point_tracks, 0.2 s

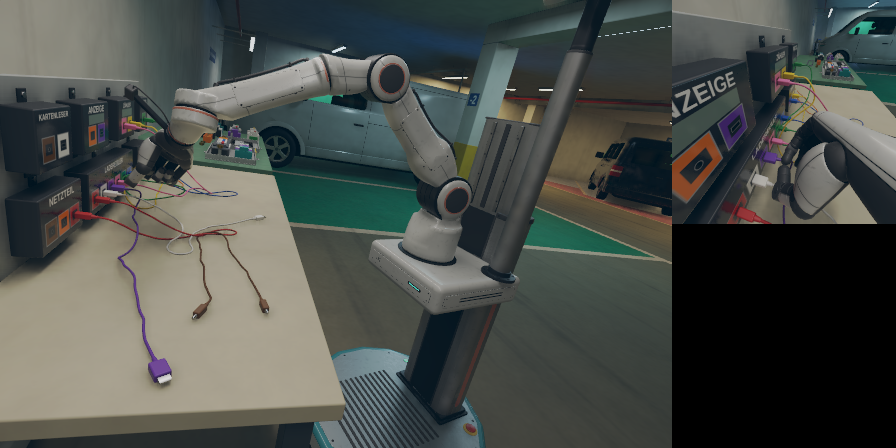R -498 -97 860, -67 73 12, -22 -34 91, 0, tips 25 55 152, 26 79 154, 9 61 104, -14 57 92, -30 55 84. Base. Camera 1210, 18 -93 -31
0: (160.4, 145.6, 0.846)
1: (128.8, 184.1, 0.851)
2: (131.4, 182.1, 0.869)
3: (0.025, 0.055, 0.152)
4: (0.026, 0.079, 0.154)
5: (0.009, 0.061, 0.104)
6: (-0.014, 0.057, 0.092)
7: (-0.030, 0.055, 0.084)
base: (0.000, 0.000, 0.000)

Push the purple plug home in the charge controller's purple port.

0: (160.0, 148.1, 0.873)
1: (128.9, 185.5, 0.874)
2: (131.4, 183.9, 0.893)
3: (0.024, 0.054, 0.155)
4: (0.026, 0.079, 0.157)
5: (0.009, 0.061, 0.106)
6: (-0.014, 0.057, 0.094)
7: (-0.030, 0.055, 0.085)
